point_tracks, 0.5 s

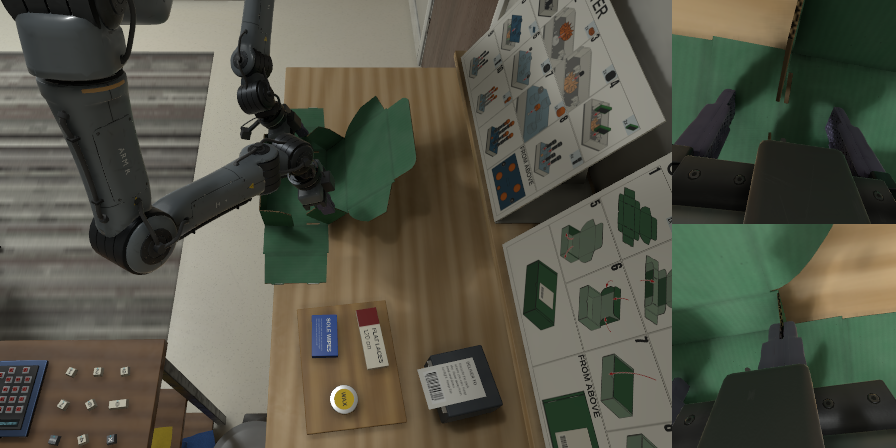R -19 -39 1148, 33 47 82, 3 86 -51, 2. L -91 -204 1316, 46 44 77, 2 86 -51, 94. Base. Camera 1831, 1 -51 -86
0: (307.4, 177.9, 1.050)
1: (326.6, 202.3, 1.154)
2: (326.8, 210.4, 1.142)
10: (275.8, 119.1, 1.224)
11: (300.5, 163.5, 1.287)
12: (301.3, 130.1, 1.345)
base: (0.000, 0.000, 0.000)

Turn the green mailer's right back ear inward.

0: (267.9, 191.8, 1.089)
1: (309.3, 206.9, 1.166)
2: (309.3, 214.2, 1.156)
10: (274.7, 120.8, 1.230)
11: (299.3, 164.9, 1.293)
12: (300.1, 131.5, 1.351)
